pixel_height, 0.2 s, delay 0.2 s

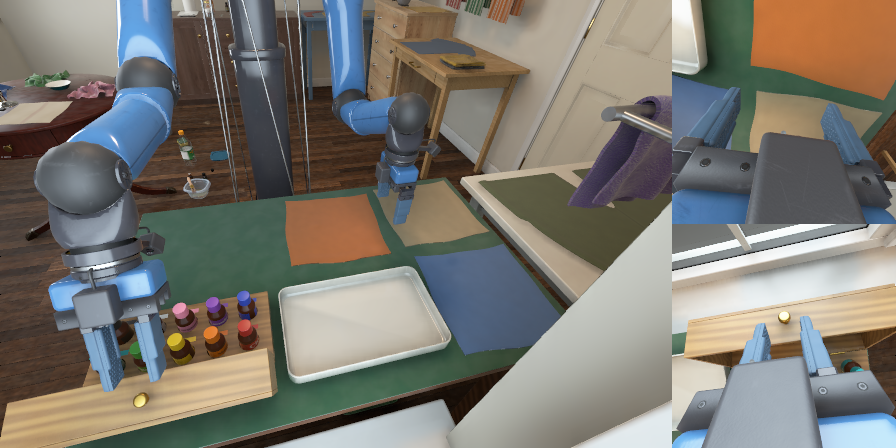R -224 375 153, 13 84 -52, -97 0 -24, 36. L 146 458 580, 0 100 0, -25 0 97, 94. Base. Camera 569, 2 67 74, 100 -3 0

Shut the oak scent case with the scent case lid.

R134372193500500500500 L390204112 B500500500
